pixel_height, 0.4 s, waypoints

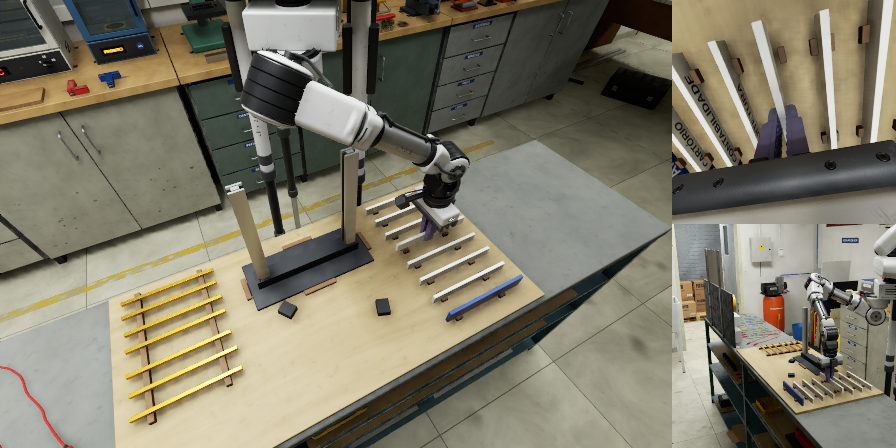R 216 645 528, 0 100 0, -44 0 90, 7. Base. Camera 695, -1 75 66, 100 2 0

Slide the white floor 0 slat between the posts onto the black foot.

R426222174500500500493 B500500500
